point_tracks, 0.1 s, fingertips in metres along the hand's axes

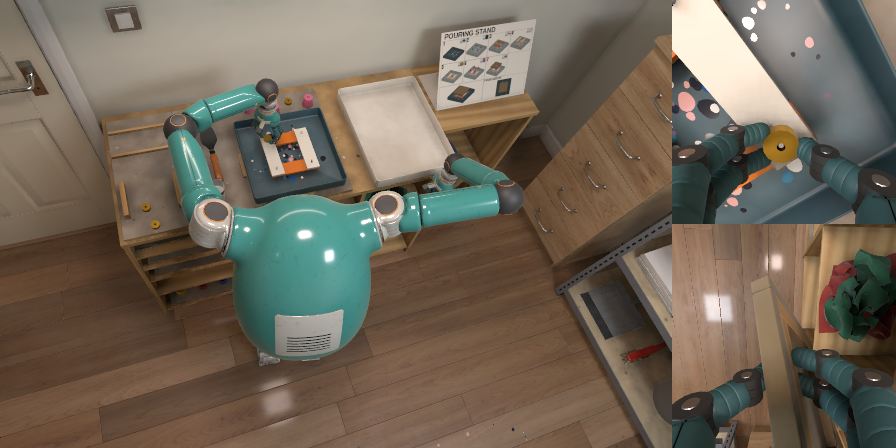R 360 -90 1785, -13 45 89, -38 -85 37, 9, tips 0 -13 144, 12 13 145, -12 12 145. L -245 -310 1714, -13 45 88, -93 -36 5, 19, tips 0 18 145, 12 -19 146, -12 -17 146. Base. Camera 1476, 13 -45 -88
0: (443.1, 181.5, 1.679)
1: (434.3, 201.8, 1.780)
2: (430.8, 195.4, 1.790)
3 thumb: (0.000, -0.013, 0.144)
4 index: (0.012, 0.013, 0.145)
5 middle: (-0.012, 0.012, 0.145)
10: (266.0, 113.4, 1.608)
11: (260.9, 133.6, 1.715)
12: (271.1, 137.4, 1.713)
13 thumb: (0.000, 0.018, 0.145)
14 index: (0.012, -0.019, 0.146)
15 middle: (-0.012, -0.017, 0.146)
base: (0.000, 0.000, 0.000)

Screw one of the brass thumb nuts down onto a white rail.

0: (443.1, 181.6, 1.678)
1: (433.9, 200.8, 1.781)
2: (431.4, 196.3, 1.788)
3 thumb: (0.000, 0.006, 0.135)
4 index: (0.012, -0.006, 0.137)
5 middle: (-0.012, -0.002, 0.139)
10: (266.5, 113.3, 1.609)
11: (264.2, 133.4, 1.717)
12: (268.3, 137.8, 1.711)
13 thumb: (0.000, 0.005, 0.141)
14 index: (0.012, -0.009, 0.143)
15 middle: (-0.012, -0.008, 0.143)
